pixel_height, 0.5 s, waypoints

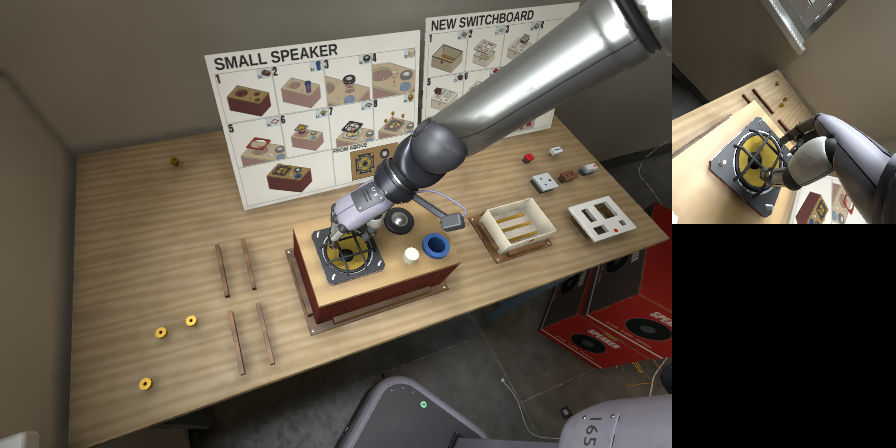R 67 471 257, -1 100 0, -94 -1 -33, 26, tips 12 13 104, 12 66 106, 6 37 62, -8 34 55. Base. Camera 630, 8 85 52, 100 -9 0

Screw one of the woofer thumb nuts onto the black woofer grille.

R348237166499500500499t500502500i500498500m500500500r500500499 B500500500
